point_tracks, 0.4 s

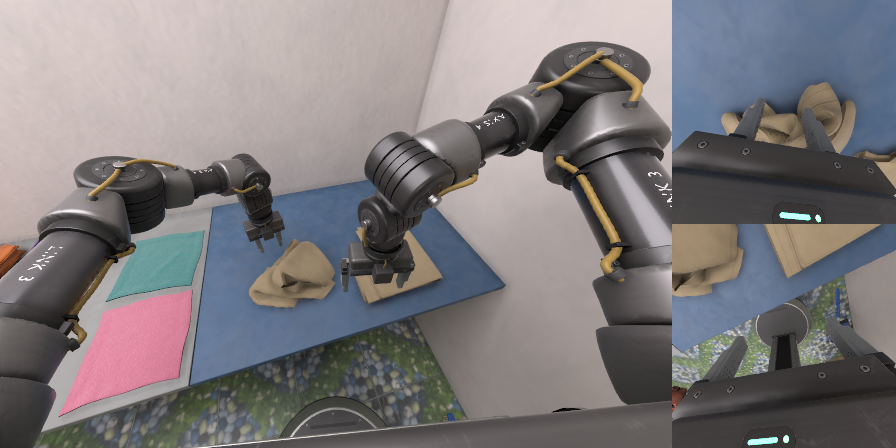R 80 130 489, 0 70 72, 100 -5 5, 110. L -220 73 756, 0 70 72, 87 -35 34, 52. Base. Camera 679, 0 -70 -72
0: (379.6, 248.7, 0.404)
1: (342.1, 284.5, 0.486)
2: (400.9, 280.6, 0.493)
10: (261.5, 219.3, 0.670)
11: (280.0, 240.5, 0.769)
12: (259.2, 248.6, 0.744)
base: (0.000, 0.000, 0.000)

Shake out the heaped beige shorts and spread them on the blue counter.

0: (379.5, 248.7, 0.403)
1: (342.1, 284.5, 0.486)
2: (400.9, 280.6, 0.493)
10: (258.0, 224.7, 0.663)
11: (275.5, 243.4, 0.767)
12: (257.5, 256.0, 0.730)
